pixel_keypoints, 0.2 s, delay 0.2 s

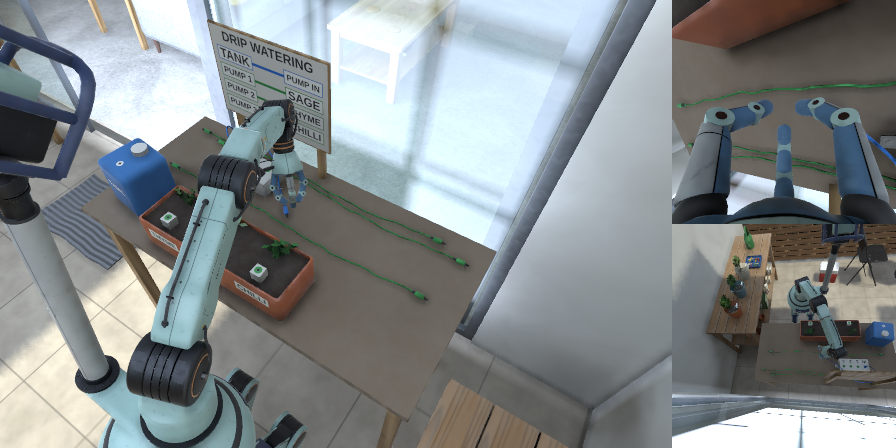R -129 -69 1302, 10 90 43, -21 -40 89, 30, tips 0 -23 146, 20 12 146, -20 12 147. Base. Camera 1855, 0 -64 -77

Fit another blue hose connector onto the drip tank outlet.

R449404500456469497454458503t500500500i501500500m500500500 B506509500
